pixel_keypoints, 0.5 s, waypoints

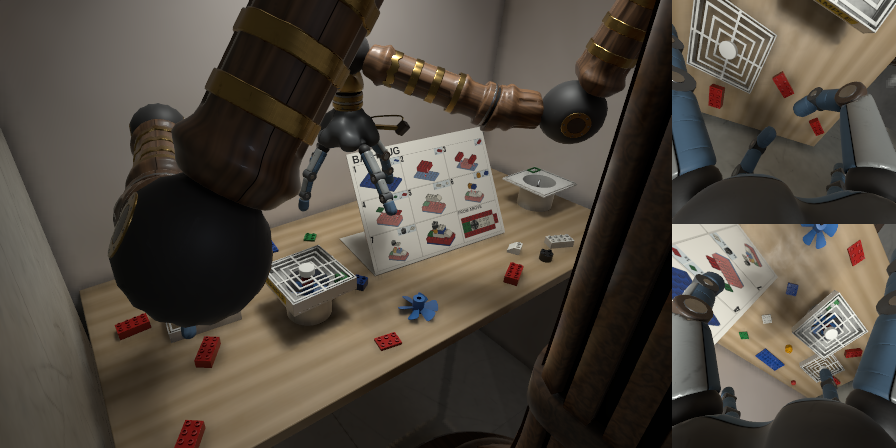R 27 -74 966, 2 86 51, -84 29 -45, 195, tips 0 -110 179, 146 0 157, 0 109 179, -146 0 157. L -253 107 806, 4 87 49, 97 -14 17, 42, tips 0 31 163, 146 0 157, 0 -31 163, -146 0 157. Base. Camera 1432, -2 -86 -51

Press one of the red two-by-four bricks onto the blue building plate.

R511368500t500500500i499500500m500500500r501500500 L366615396404694403363705409t500500500i499500500m500500500r501500500 B500500500
